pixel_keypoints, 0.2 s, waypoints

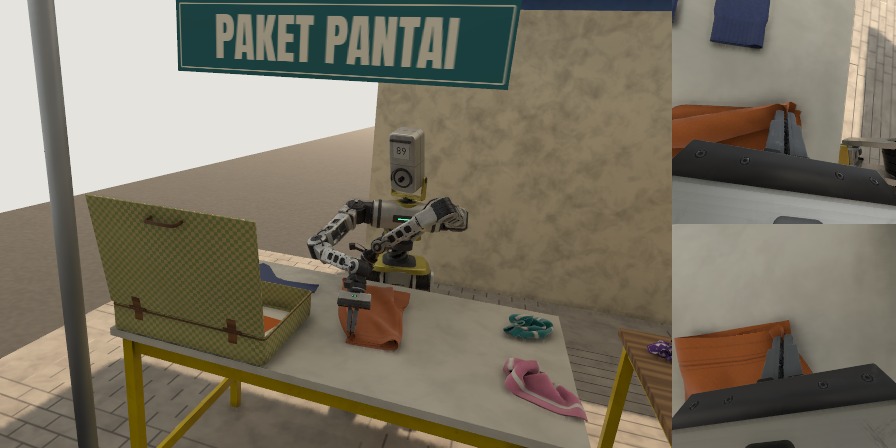R 50 350 1571, -14 94 -32, -99 -10 14, 3. L 54 232 1978, -59 70 40, 32 -25 91, 3. Base. Camera 808, 6 -96 -28

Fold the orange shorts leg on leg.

R517601499520655499506652501 L528552501513577506510583495 B500500500
